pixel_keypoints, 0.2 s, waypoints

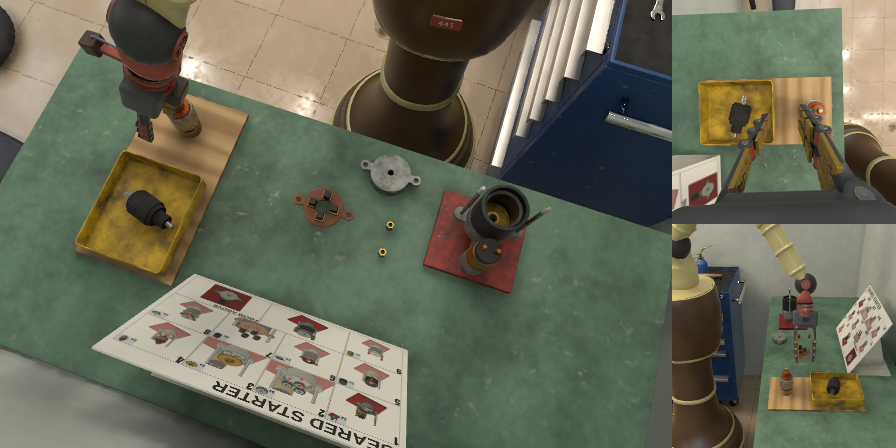R -303 -175 800, -33 17 93, 32 -91 28, 46. Base. Camera 1741, 1 -28 -96

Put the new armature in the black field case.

R307250521317333523332286522 B500500500
